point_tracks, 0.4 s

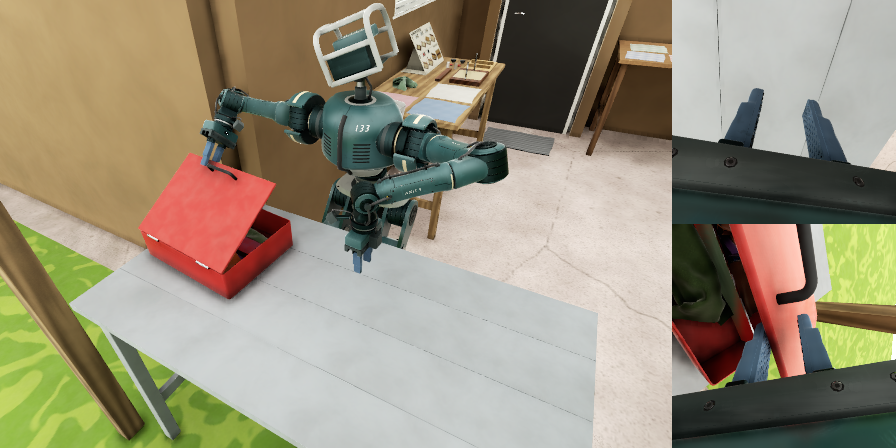R -396 -188 1220, -33 94 -7, -42 -21 -88, 27. L 71 103 1045, 2 79 61, 54 -52 66, 40. Base. Camera 833, -2 -80 -60
0: (221.4, 127.1, 1.228)
1: (213.3, 165.3, 1.241)
2: (202.6, 160.1, 1.199)
10: (362.8, 226.3, 0.972)
11: (367.1, 255.2, 1.065)
12: (356.0, 268.4, 1.025)
base: (0.000, 0.000, 0.000)

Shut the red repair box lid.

0: (221.9, 126.3, 1.225)
1: (212.9, 164.4, 1.239)
2: (202.2, 159.1, 1.197)
10: (362.9, 226.2, 0.972)
11: (367.2, 255.1, 1.065)
12: (356.1, 268.4, 1.025)
